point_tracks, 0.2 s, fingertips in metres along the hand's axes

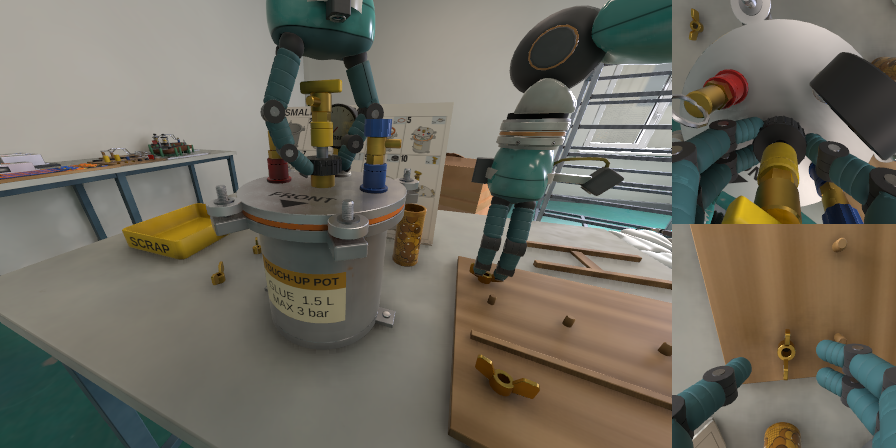R 221 45 319, 0 92 40, -52 34 -78, 48, tips 0 -33 146, 12 32 147, -12 32 147. L -12 -68 231, -1 91 42, 94 -14 32, 26, tips 0 21 145, 12 -22 146, -12 -23 146. Base. Head 13 24. Camera 223, 0 -91 -41
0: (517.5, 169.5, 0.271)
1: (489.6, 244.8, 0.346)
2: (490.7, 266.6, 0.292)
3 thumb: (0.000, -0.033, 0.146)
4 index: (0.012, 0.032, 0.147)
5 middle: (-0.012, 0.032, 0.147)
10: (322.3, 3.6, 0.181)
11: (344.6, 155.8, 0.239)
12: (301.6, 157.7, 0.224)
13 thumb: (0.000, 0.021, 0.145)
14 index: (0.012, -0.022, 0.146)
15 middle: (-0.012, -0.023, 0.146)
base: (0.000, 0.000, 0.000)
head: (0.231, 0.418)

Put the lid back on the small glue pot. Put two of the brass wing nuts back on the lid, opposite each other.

0: (517.8, 169.2, 0.271)
1: (489.8, 244.6, 0.345)
2: (491.0, 266.6, 0.292)
10: (322.3, 3.5, 0.181)
11: (336.0, 156.2, 0.236)
12: (311.1, 157.2, 0.227)
13 thumb: (0.000, 0.017, 0.143)
14 index: (0.012, -0.019, 0.144)
15 middle: (-0.012, -0.020, 0.145)
